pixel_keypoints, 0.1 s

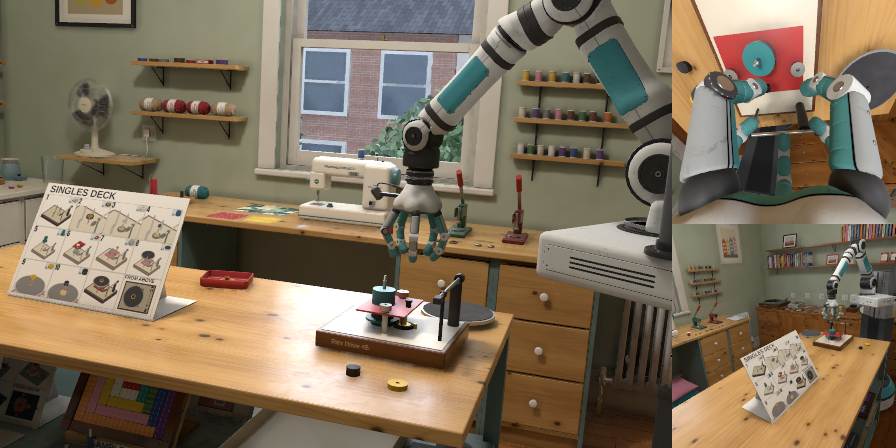R 170 60 1642, -5 98 17, 99 3 15, 71, tips 0 -45 146, 41 -13 147, 25 35 146, -25 35 147, -41 -14 147. Base. Camera 538, 5 -98 -17

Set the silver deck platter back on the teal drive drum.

R593454525566534519611532531t500489500i512496500m507510500r493510500l489497500 B500500500
